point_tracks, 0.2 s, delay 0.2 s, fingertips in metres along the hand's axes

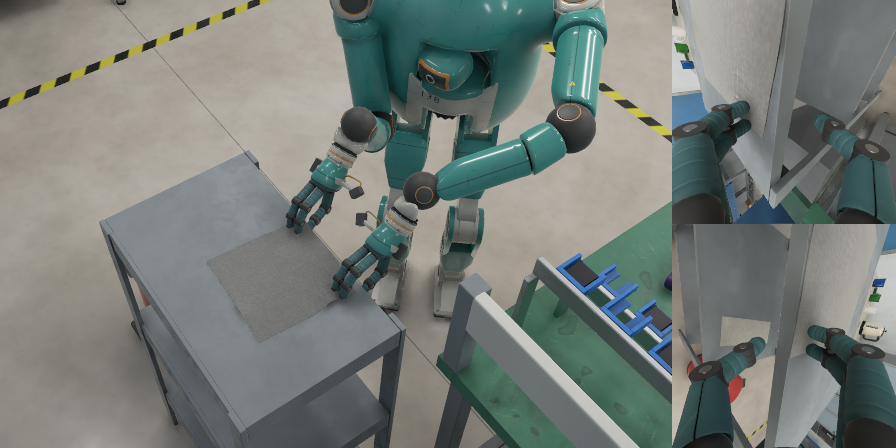R -66 1 1624, -48 86 19, -43 -5 -90, 46, tips 0 -30 146, 12 34 147, -12 33 147. L 35 126 1534, -54 80 24, 52 10 85, 71, tips 0 42 146, 12 -45 147, -12 -45 147. Camera 2152, 1 -63 -78
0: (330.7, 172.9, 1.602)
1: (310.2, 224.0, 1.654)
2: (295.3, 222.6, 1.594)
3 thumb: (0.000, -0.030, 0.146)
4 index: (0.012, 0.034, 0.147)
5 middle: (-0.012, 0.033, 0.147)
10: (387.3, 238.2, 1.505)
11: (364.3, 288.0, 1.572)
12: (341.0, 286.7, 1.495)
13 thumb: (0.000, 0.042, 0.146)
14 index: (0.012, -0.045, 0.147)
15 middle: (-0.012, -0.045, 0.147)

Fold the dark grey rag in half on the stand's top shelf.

0: (333.2, 171.7, 1.605)
1: (310.8, 223.0, 1.649)
2: (298.7, 221.2, 1.599)
3 thumb: (0.000, -0.022, 0.146)
4 index: (0.012, 0.035, 0.147)
5 middle: (-0.012, 0.026, 0.147)
10: (389.9, 237.0, 1.506)
11: (364.8, 287.0, 1.567)
12: (345.2, 285.3, 1.500)
13 thumb: (0.000, 0.035, 0.146)
14 index: (0.012, -0.039, 0.147)
15 middle: (-0.012, -0.040, 0.147)
